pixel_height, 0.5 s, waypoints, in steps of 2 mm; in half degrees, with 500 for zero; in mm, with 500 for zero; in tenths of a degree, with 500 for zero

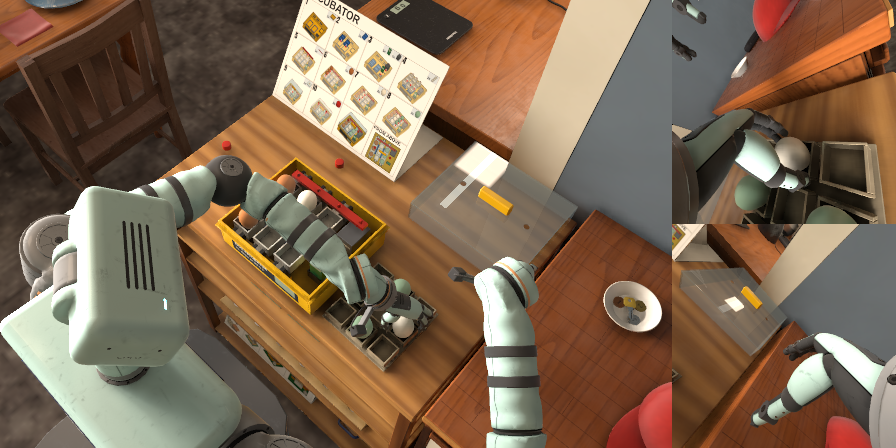R 302 955 475, 0 100 0, 68 0 74, 81, tips 12 -9 103, 18 87 105, 3 88 105. L 137 1115 484, 1 100 0, -100 1 -1, 56, tips 13 -5 104, 18 -74 106, 3 -74 105. Base. Camera 1999, 0 84 55, 100 0 0

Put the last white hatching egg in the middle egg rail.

R506293522500500500500t500500500i500500499m500500500 L403325442500500500476t500487500i500512500m500513500 B500500500
